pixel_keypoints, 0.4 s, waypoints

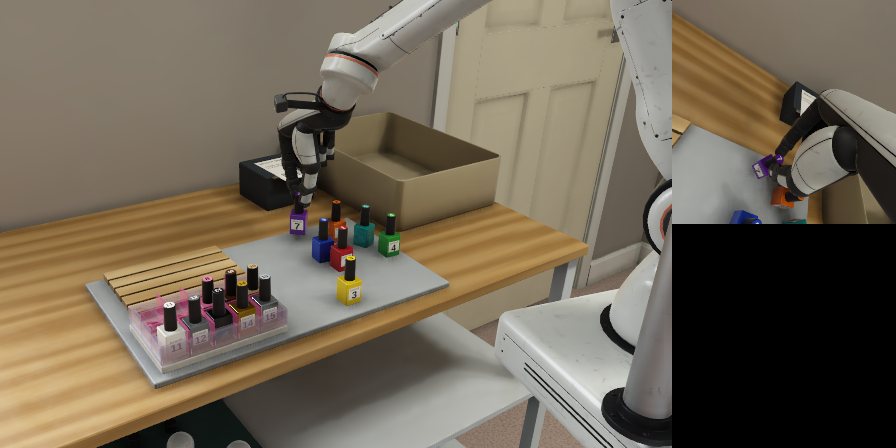R -65 -58 1265, -4 91 42, -46 -39 80, 2, tips 21 47 176, 23 79 178, 9 62 101, -14 57 90, -30 56 81. Camera 593, 4 -90 -43

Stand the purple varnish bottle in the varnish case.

R451329442452433447447429443t502510497i501492497m500500493r500501493l500502494
